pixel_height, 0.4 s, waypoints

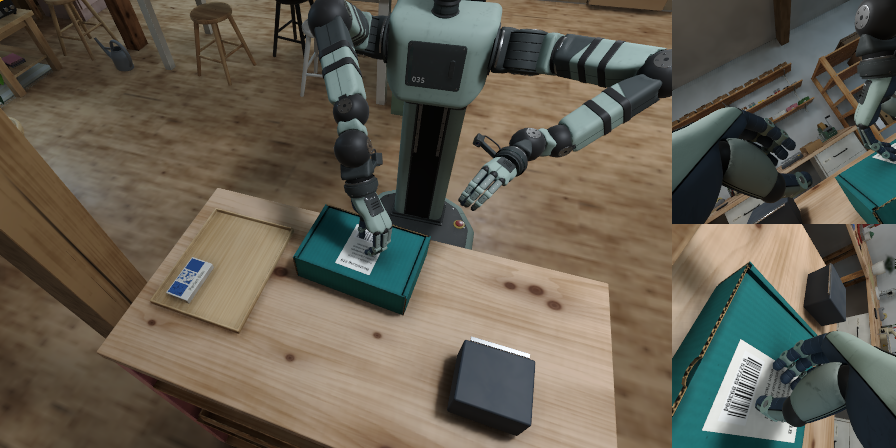R 32 682 502, -25 97 -6, 63 11 -77, 28, tips 13 20 105, 19 64 106, 3 58 105, -11 59 102. L 222 602 535, -67 56 -48, 25 78 58, 26, tips 13 -20 105, 17 -59 105, 3 -58 105, -10 -59 102. Base. Camera 773, -4 78 63, 100 5 0

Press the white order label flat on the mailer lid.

R357255087501500501502t500499499i499504500m500500501r500500500 L464199170500500500501t500501500i500500500m500500500r500500500 B500500500
